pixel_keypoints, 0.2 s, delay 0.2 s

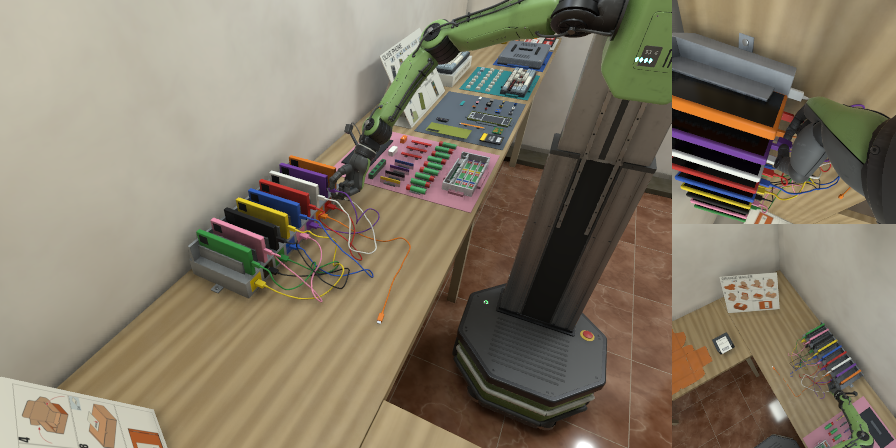R -16 -90 1226, -72 56 -41, 16 71 68, 0, tips 18 37 106, 18 59 108, 6 45 63, -10 44 56. Base. Camera 789, -2 -78 -63

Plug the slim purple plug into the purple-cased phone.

R522419501492444498493456503t501509495i502492495m500500500r500500500 B500500500
